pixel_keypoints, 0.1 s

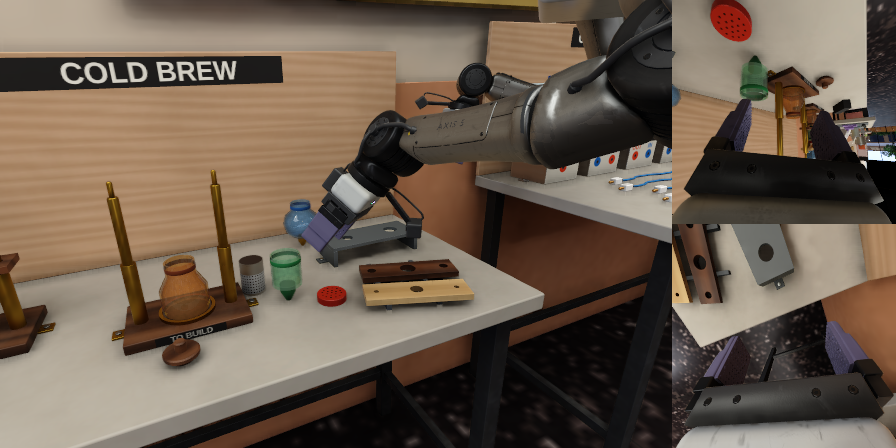R 266 -170 946, -30 92 25, -20 -31 93, 94. L -15 13 617, -58 72 37, -35 19 -92, 74. Camera 386, -3 -94 -34

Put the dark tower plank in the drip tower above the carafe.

R627321500619400500598389500 L556426534493510534521509522
